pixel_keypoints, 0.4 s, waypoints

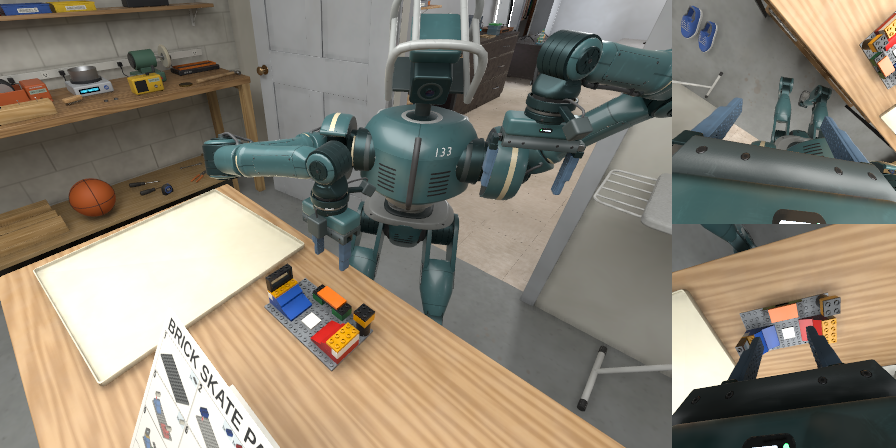R -9 65 683, 1 80 60, 71 41 -57, 60. L 336 -75 604, 0 80 60, -97 -15 20, 110. Base. Camera 626, 0 -80 -60

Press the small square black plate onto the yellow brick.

R488463503476524503504550504 L707339500 B500500500
